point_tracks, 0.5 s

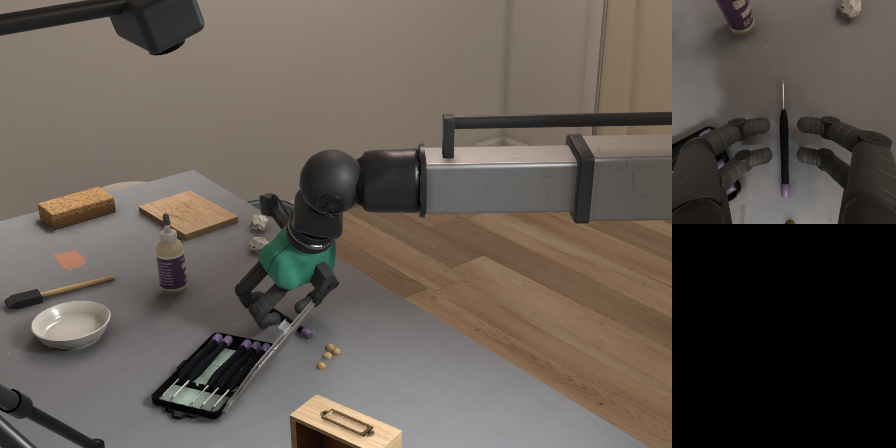R -77 109 1246, -29 64 71, 77 -29 57, 26, tips 18 -21 131, 18 21 130, -18 21 130, -18 -21 131. Camera 640, -3 -91 -42
0: (301.0, 249.7, 1.160)
1: (262.5, 311.9, 1.233)
2: (290.5, 300.0, 1.259)
3: (0.018, -0.021, 0.131)
4: (0.018, 0.021, 0.130)
5: (-0.018, 0.021, 0.130)
6: (-0.018, -0.021, 0.131)

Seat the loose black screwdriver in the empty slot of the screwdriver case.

0: (298.1, 249.5, 1.164)
1: (262.7, 315.0, 1.235)
2: (290.7, 302.8, 1.261)
6: (-0.018, -0.021, 0.130)
